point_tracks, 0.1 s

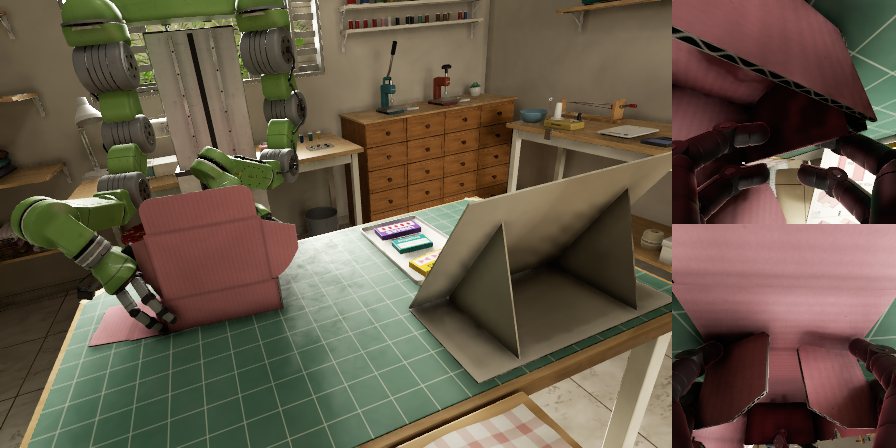R -334 155 764, 62 63 46, -28 -38 88, 104, tips 18 -58 146, 18 62 146, -18 81 141, -18 -78 143. L -121 83 782, 57 80 -17, 69 -36 63, 22, tips 18 20 131, 18 -19 130, -18 -19 131, -18 19 131. Base. Camera 453, -9 -91 -41
0: (114.8, 265.9, 0.708)
1: (164.6, 319.1, 0.709)
2: (171.3, 284.5, 0.819)
3: (0.018, -0.058, 0.146)
4: (0.018, 0.062, 0.146)
5: (-0.018, 0.081, 0.141)
6: (-0.018, -0.078, 0.143)
10: (244.7, 216.3, 0.802)
11: (283.8, 258.9, 0.796)
12: (267.6, 267.7, 0.769)
13: (0.018, 0.020, 0.131)
14: (0.018, -0.019, 0.130)
15: (-0.018, -0.019, 0.131)
16: (-0.018, 0.019, 0.131)
base: (0.000, 0.000, 0.000)

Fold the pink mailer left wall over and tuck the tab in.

0: (117.3, 269.3, 0.714)
1: (166.9, 321.8, 0.716)
2: (173.0, 287.3, 0.825)
3: (0.018, -0.057, 0.146)
4: (0.018, 0.062, 0.147)
5: (-0.018, 0.079, 0.142)
6: (-0.018, -0.073, 0.145)
10: (244.4, 216.8, 0.802)
11: (283.9, 259.0, 0.796)
12: (268.2, 267.6, 0.769)
13: (0.018, 0.019, 0.131)
14: (0.018, -0.019, 0.131)
